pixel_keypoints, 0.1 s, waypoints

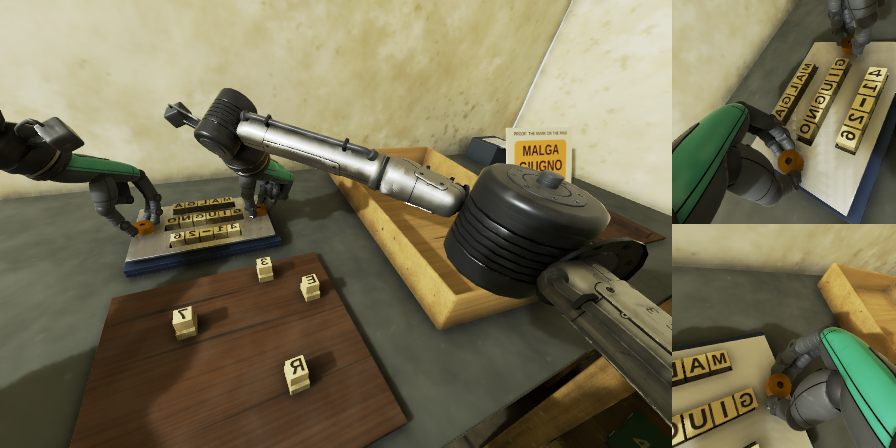R -153 -34 520, -24 76 61, 38 -51 77, 21, tips 15 28 124, 25 63 126, 6 64 125, -10 42 56, -22 41 51. L -333 -2 444, 5 84 54, -24 54 -81, 22, tips 16 -28 124, 24 -65 125, 6 -65 125, -10 -42 57, -22 -42 51. Base. Head -13 14. Camera 327, 9 -81 -58

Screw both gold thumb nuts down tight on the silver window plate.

R425389493418476510427468487t504527490i497486495m500488495r500501499l500500500 L270394505299503516313491488t502475490i499512496m500511495r500500500l500500500 B500500500 E495500
